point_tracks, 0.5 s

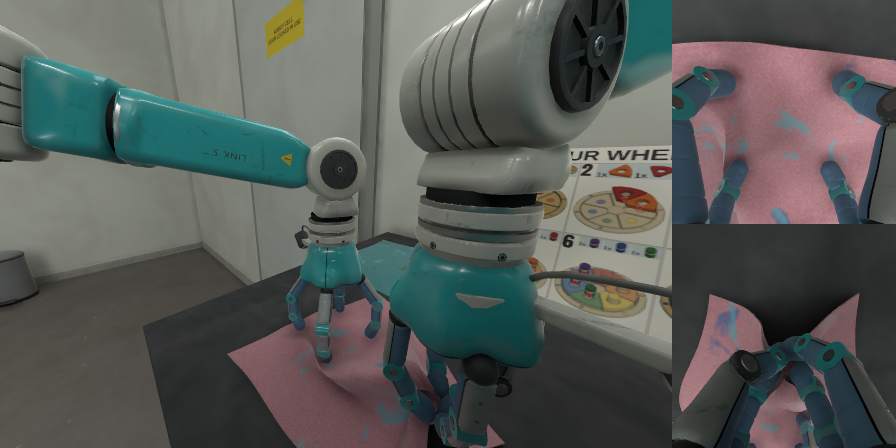R 80 136 166, 1 97 25, -98 -4 18, 0, tips 0 -2 124, 7 0 124, 0 11 123, -12 0 119. L -3 143 317, 2 97 22, 18 -22 96, 84, tips 0 49 123, 49 0 123, 0 -49 123, -50 0 123. Base. Camera 241, 0 -96 -27
0: (465.2, 255.6, 0.136)
1: (457.4, 409.4, 0.164)
2: (428.4, 404.3, 0.167)
3: (0.000, -0.002, 0.124)
4: (0.007, 0.000, 0.124)
5: (0.000, 0.011, 0.123)
6: (-0.012, 0.000, 0.119)
10: (331.2, 243.5, 0.290)
11: (339.0, 303.5, 0.367)
12: (324.5, 353.2, 0.267)
13: (0.000, 0.049, 0.123)
14: (0.049, 0.000, 0.123)
15: (0.000, -0.049, 0.123)
16: (-0.050, 0.000, 0.123)
base: (0.000, 0.000, 0.000)

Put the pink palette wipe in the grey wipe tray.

3: (0.000, 0.017, 0.111)
4: (-0.018, 0.000, 0.106)
5: (0.000, -0.013, 0.107)
6: (0.001, 0.000, 0.111)
10: (332.1, 245.2, 0.290)
11: (339.6, 304.8, 0.367)
12: (325.4, 355.0, 0.267)
